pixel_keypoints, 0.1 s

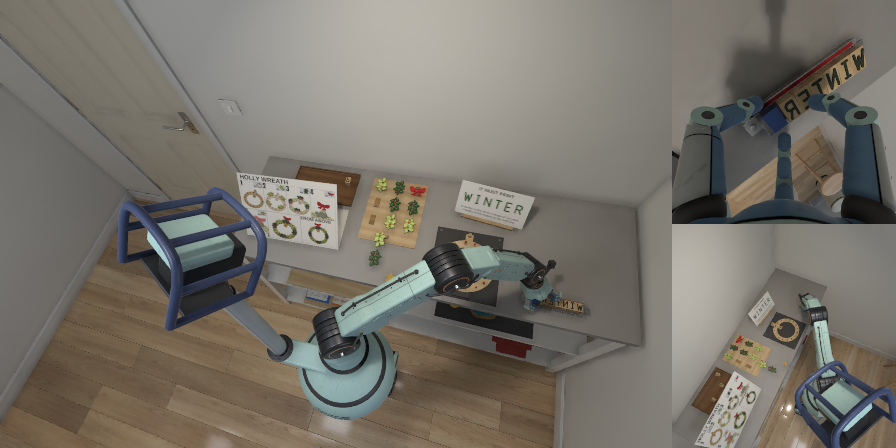R 707 255 1310, 52 49 70, 17 75 -64, 58, tips 0 -36 147, 34 20 147, -31 18 148. Base. Camera 2266, -17 -47 -87

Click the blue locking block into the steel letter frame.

R698586484696586493711626478t500485500i511506500m487507499 B500500500
